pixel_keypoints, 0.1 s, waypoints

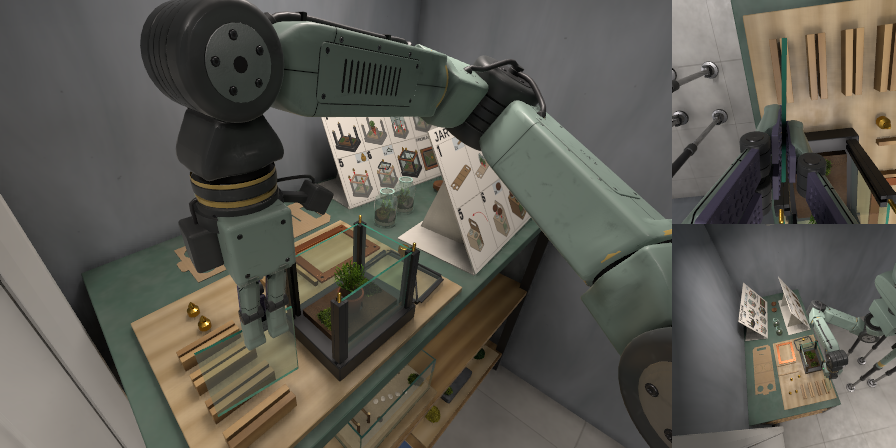R -76 103 339, 1 85 53, -58 -43 70, 2. Base. Camera 444, -1 -85 -53

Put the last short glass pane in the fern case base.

R417433481436601486433585483 B500500500
